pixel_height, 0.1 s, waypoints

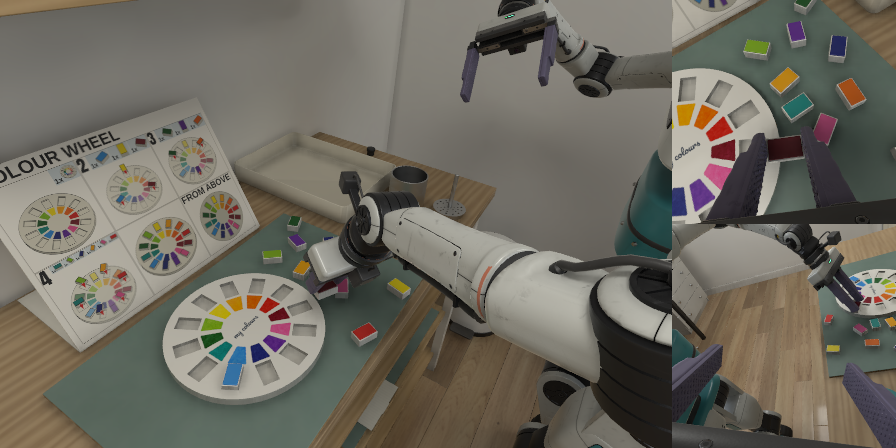R 316 237 782, -26 52 -81, -74 43 51, 128. L 3 498 527, -27 84 47, 86 0 51, 37. Base. Camera 576, 3 58 81, 100 -4 0

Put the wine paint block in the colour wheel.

R501085340 L304286071500504501464 B500500500
